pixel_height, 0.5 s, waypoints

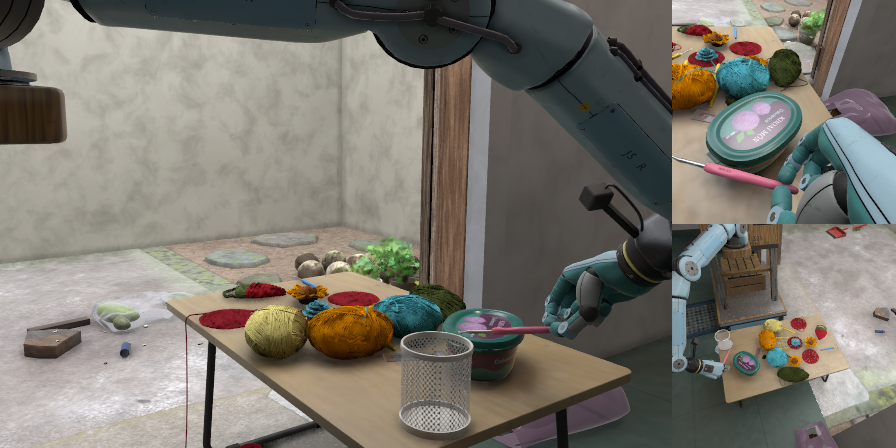R 275 270 757, -50 87 1, 1 0 100, 0, tips 18 36 106, 19 53 108, 6 43 68, -10 41 60, -22 41 54. Camera 349, 0 17 99, 100 0 0

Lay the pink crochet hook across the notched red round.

R543308106499505501500t500503499i500497499m500500500r500500500l500500500
